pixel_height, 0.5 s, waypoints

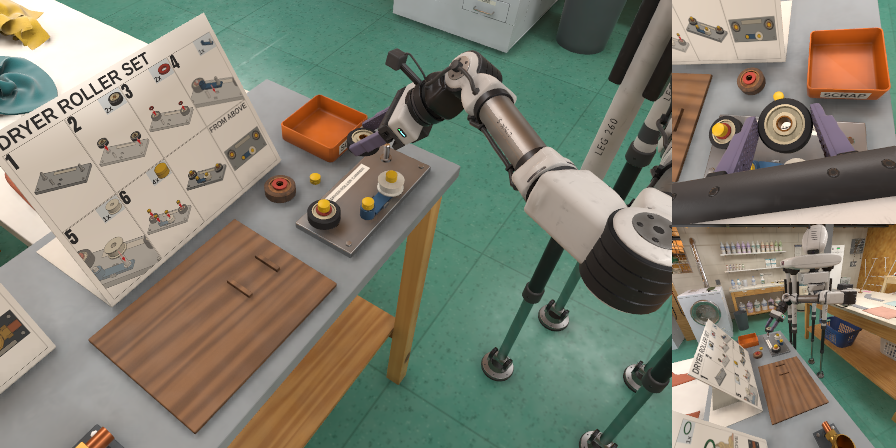R 53 640 779, -67 69 26, 35 -1 94, 57. Base. Camera 763, 0 74 67, 100 -1 0

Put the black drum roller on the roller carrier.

R388130084501514499483 B500500500
